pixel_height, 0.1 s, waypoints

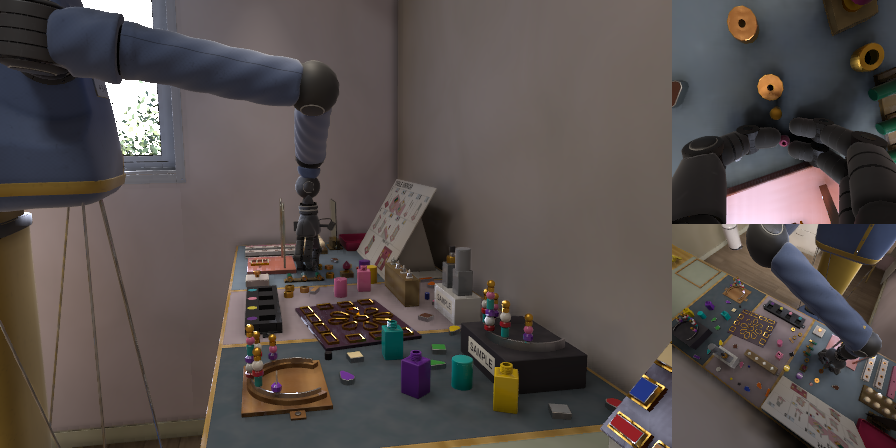R -87 391 1602, 1 100 0, -30 0 -95, 9, tips 0 -16 159, 15 15 160, -15 16 160. Camera 393, 0 15 99, 100 1 0

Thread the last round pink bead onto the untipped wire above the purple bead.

R309269000500500500491t500504500i500494500m500495500
